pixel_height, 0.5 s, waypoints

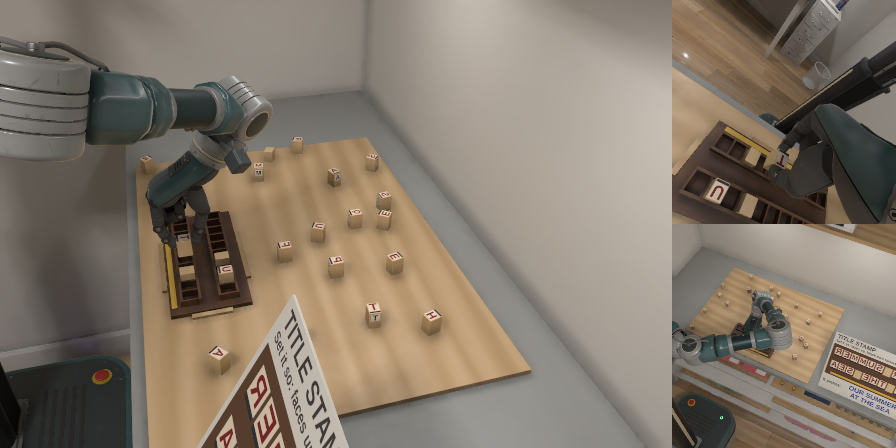R -227 559 745, 0 100 0, -96 0 -27, 9, tips 15 29 124, 16 61 125, 6 45 63, -10 42 56, -22 41 51. Base. Camera 643, 1 58 82, 100 -1 0

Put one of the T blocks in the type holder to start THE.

R180240081499499500491t501514495i502486495m500500500r500500500l501499501 B500500500
